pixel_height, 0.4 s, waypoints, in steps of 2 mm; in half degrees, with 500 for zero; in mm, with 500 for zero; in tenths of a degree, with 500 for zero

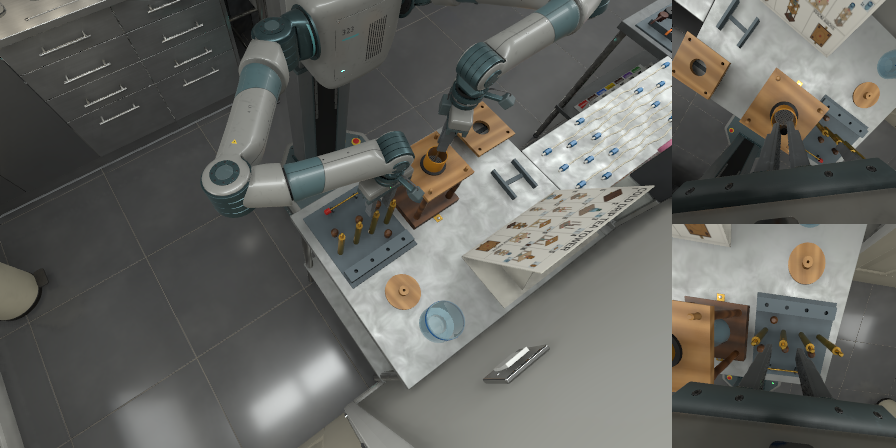R 133 912 438, 0 100 0, -83 0 -56, 44. L 297 811 574, 0 100 0, -19 0 -98, 13. Base. Camera 1901, 2 92 39, 100 -2 0

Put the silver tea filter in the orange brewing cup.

R377205495 L438150527500500500494 B500500500
